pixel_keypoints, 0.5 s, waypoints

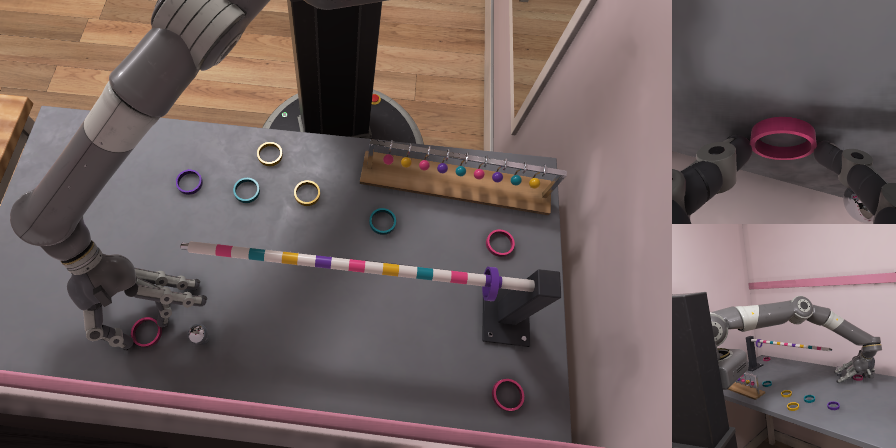R -370 199 957, 32 75 58, 84 -50 19, 52, tips 0 -39 176, 30 121 161, 0 36 178, -30 121 161. Base. Camera 1784, 0 -38 -92

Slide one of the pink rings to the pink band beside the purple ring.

R265561477292639482319615473t500505499i500494505m500493498r500494505 B500500500
